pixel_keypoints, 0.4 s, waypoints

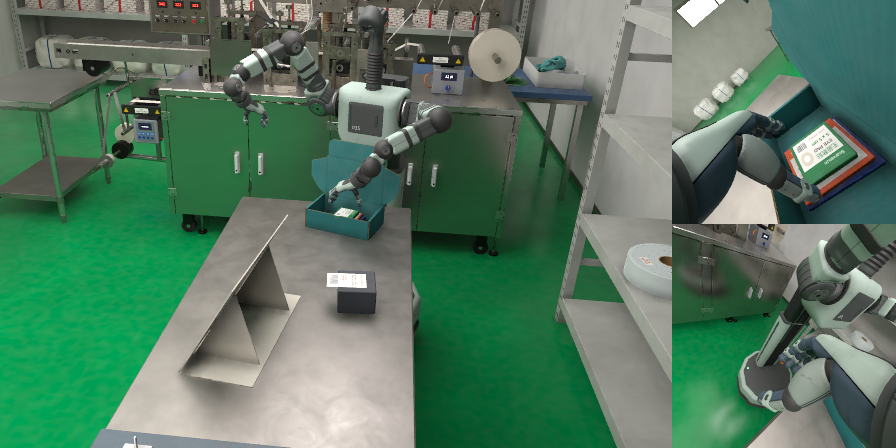R -322 -401 2456, -16 70 70, 94 -11 32, 48, tips 13 9 104, 17 70 105, 3 70 105, -10 71 102. L 37 -81 2242, 3 78 63, 93 20 -29, 81, tips 13 12 102, 18 -88 105, 3 -91 105, -11 -92 101. Base. Camera 1814, 3 -90 -44

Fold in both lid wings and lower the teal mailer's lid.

R433319477420349484440358477t500500500i500500500m500501500r500500500 L518416476532459480504458472t500500500i500497498m500500500r500500500 B500500500
